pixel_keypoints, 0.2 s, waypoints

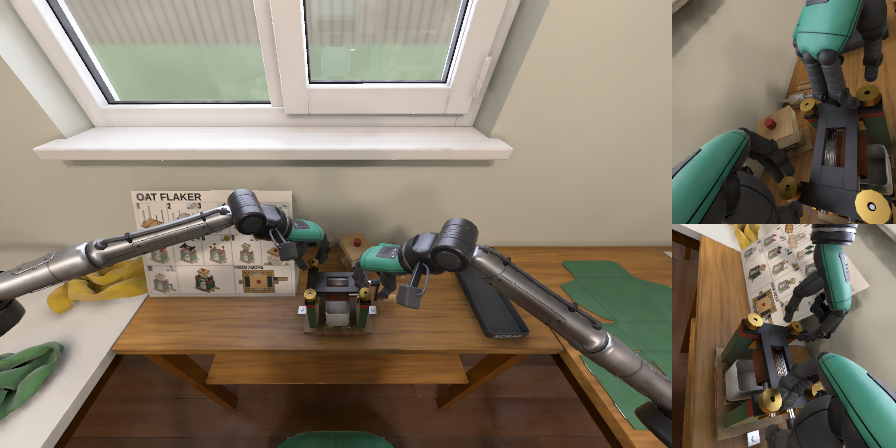R 79 142 488, 1 76 66, -79 -40 47, 27, tips 15 26 124, 24 69 126, 6 67 125, -10 40 66, -21 39 60. L -58 91 544, 0 76 66, -79 41 -46, 27, tips 15 -26 124, 24 -67 125, 6 -68 126, -10 -40 66, -22 -39 60. Head 0 38. Camera 585, 0 -75 -66

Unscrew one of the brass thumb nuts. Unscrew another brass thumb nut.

R536545485537608489522593484t500500500i500498499m500500500r500500500l500500500 L471499500468560503482549497t500500500i500500500m500500500r500500500l501500499 E500500
